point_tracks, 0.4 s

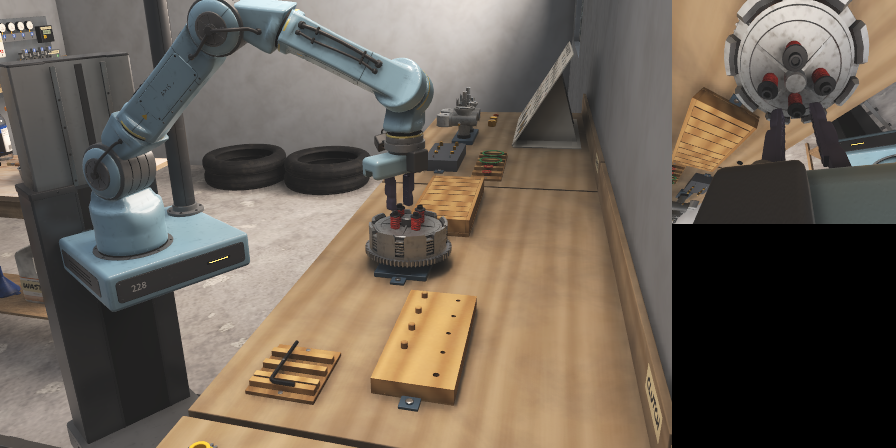R 123 -44 1096, 6 93 35, -83 24 -51, 26. Base. Camera 460, -5 -93 -35
0: (403.4, 131.1, 1.053)
1: (414.4, 195.2, 1.108)
2: (394.4, 200.9, 1.084)
base: (0.000, 0.000, 0.000)

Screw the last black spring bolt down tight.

0: (398.2, 133.6, 1.058)
1: (399.2, 198.3, 1.110)
2: (399.0, 202.0, 1.092)
